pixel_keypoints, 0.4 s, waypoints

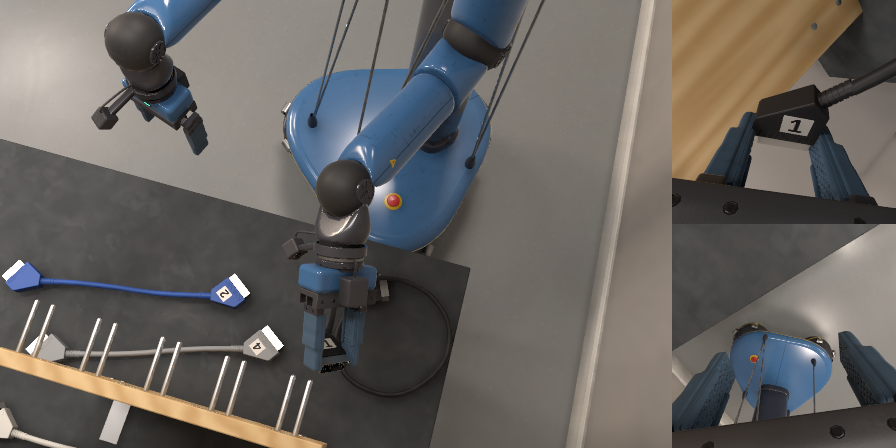R -260 -155 1077, 1 37 93, -81 -54 22, 94. L -6 176 886, -8 99 12, 81 0 58, 49. Base. Camera 1134, 0 -31 -95

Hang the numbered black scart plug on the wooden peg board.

L525528454523677392494662394 B500500500
